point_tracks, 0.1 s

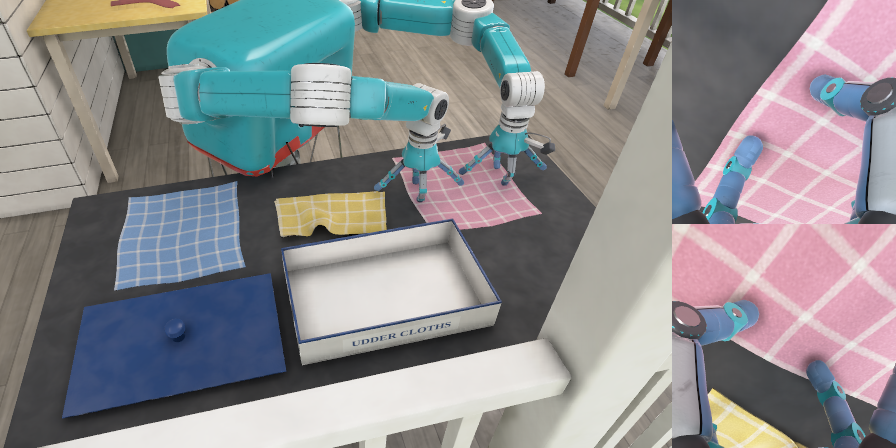R 187 -81 1109, 4 74 68, 3 68 -74, 48, tips 0 -30 122, 96 0 108, 0 32 123, -92 0 112. L 389 -121 1143, 3 73 68, 3 68 -73, 48, tips 0 31 123, 96 0 109, 0 -31 123, -93 0 111. Base. Camera 719, -3 -73 -69
0: (421.2, 143.0, 1.028)
1: (414.6, 178.4, 1.134)
2: (419.2, 196.9, 1.084)
3: (0.000, -0.030, 0.122)
4: (0.096, 0.000, 0.108)
5: (0.000, 0.032, 0.123)
6: (-0.092, 0.000, 0.112)
10: (511.0, 127.6, 1.061)
11: (504.2, 180.5, 1.118)
12: (496.1, 163.1, 1.167)
13: (0.000, 0.031, 0.123)
14: (0.096, 0.000, 0.109)
15: (0.000, -0.031, 0.123)
16: (-0.093, 0.000, 0.111)
base: (0.000, 0.000, 0.000)

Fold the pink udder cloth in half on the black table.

0: (421.2, 144.3, 1.030)
1: (415.0, 181.7, 1.130)
2: (418.5, 195.7, 1.092)
3: (0.000, -0.023, 0.120)
4: (0.093, 0.000, 0.111)
5: (0.000, 0.019, 0.119)
6: (-0.093, 0.000, 0.112)
10: (511.1, 128.9, 1.063)
11: (503.9, 180.9, 1.122)
12: (496.5, 164.9, 1.168)
13: (0.000, 0.023, 0.123)
16: (-0.095, 0.000, 0.109)
